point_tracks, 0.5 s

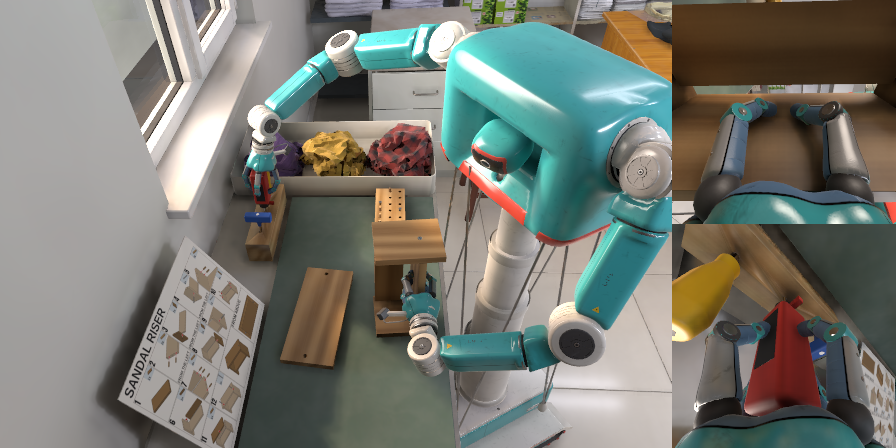R -222 -103 1494, -14 81 56, -10 56 -83, 35, tips 0 -28 122, 27 0 122, 0 21 122, -22 0 122. L 195 129 1222, 2 -67 74, -74 -51 -44, 19, tips 0 18 121, 19 0 123, 0 -14 122, -13 0 122. Base. Camera 1090, -7 -73 -68
0: (261.4, 150.9, 1.427)
1: (261.1, 183.0, 1.517)
2: (257.0, 192.5, 1.472)
3: (0.000, -0.028, 0.122)
4: (0.027, 0.000, 0.122)
5: (0.000, 0.021, 0.122)
6: (-0.022, 0.000, 0.122)
10: (421.7, 317.6, 1.134)
11: (411.1, 273.1, 1.214)
12: (421.9, 280.6, 1.231)
13: (0.000, 0.018, 0.121)
14: (0.019, 0.000, 0.123)
15: (0.000, -0.014, 0.122)
16: (-0.013, 0.000, 0.122)
base: (0.000, 0.000, 0.000)

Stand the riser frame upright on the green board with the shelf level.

0: (261.5, 151.1, 1.426)
1: (261.7, 182.4, 1.520)
2: (256.9, 193.3, 1.467)
3: (0.000, -0.033, 0.122)
4: (0.032, 0.000, 0.122)
5: (0.000, 0.026, 0.123)
6: (-0.026, 0.000, 0.123)
10: (421.9, 317.6, 1.133)
11: (413.4, 274.3, 1.216)
12: (420.0, 278.9, 1.227)
13: (0.000, -0.011, 0.100)
14: (-0.023, 0.000, 0.085)
15: (-0.002, 0.026, 0.084)
16: (0.026, 0.000, 0.079)
